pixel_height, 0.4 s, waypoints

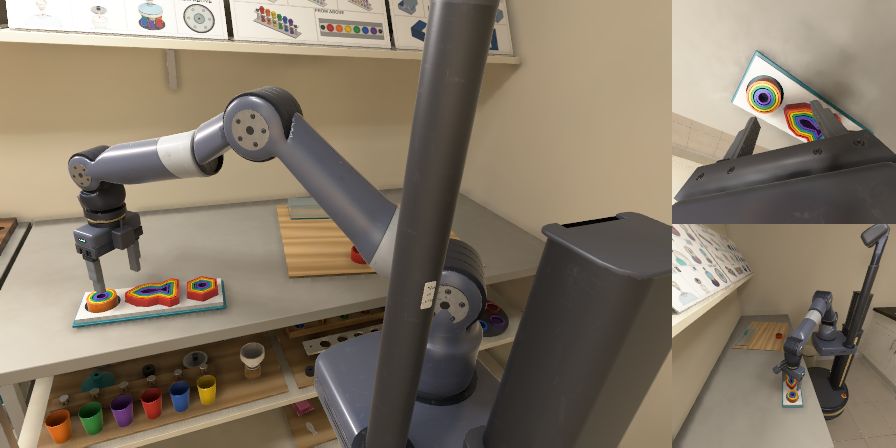R -402 482 700, -1 100 1, 38 -1 92, 75. Base. Camera 558, 3 44 90, 100 -7 0

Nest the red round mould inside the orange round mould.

R194261079500530500500 B500500500
